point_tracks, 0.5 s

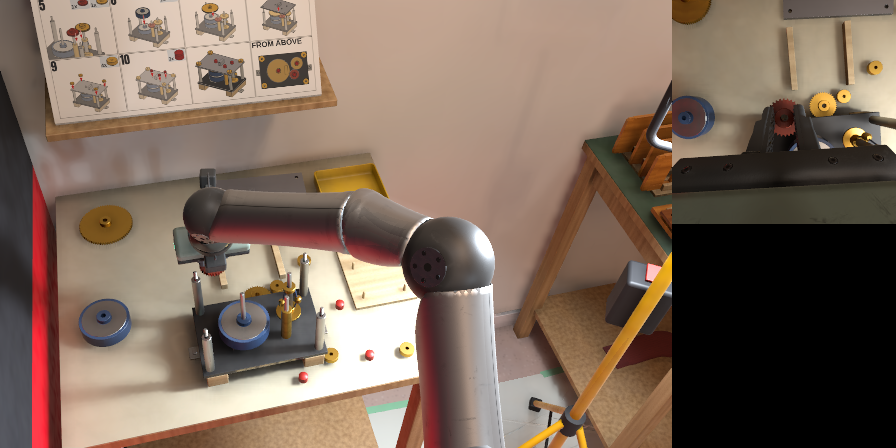R -206 56 1212, -16 30 94, 97 -15 21, 21. Base. Camera 1100, 6 -66 -74
0: (210.8, 235.8, 1.099)
1: (198.6, 258.4, 1.208)
2: (223.2, 254.5, 1.216)
base: (0.000, 0.000, 0.000)

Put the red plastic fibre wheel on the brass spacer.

0: (274.3, 249.2, 1.032)
1: (262.1, 271.4, 1.142)
2: (274.8, 269.3, 1.146)
